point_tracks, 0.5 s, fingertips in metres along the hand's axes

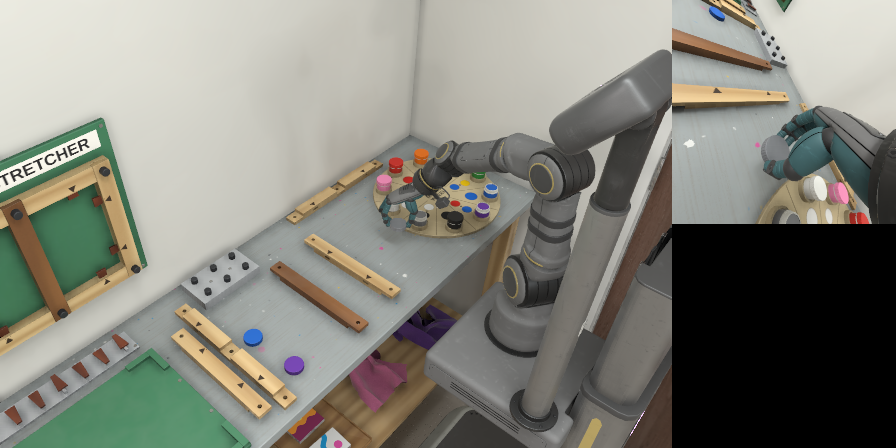R 148 -4 1438, 0 76 65, -98 -14 16, 33, tips 13 16 104, 18 62 105, 3 61 105. Base. Camera 1019, -1 -76 -65
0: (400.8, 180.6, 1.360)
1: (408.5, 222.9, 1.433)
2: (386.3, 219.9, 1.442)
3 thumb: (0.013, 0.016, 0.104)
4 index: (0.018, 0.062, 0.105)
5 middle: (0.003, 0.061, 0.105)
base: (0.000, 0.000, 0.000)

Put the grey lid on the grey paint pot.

0: (423.3, 165.9, 1.431)
1: (426.3, 207.6, 1.502)
2: (411.9, 203.1, 1.516)
3 thumb: (0.014, 0.034, 0.100)
4 index: (0.018, 0.050, 0.102)
5 middle: (0.003, 0.054, 0.103)
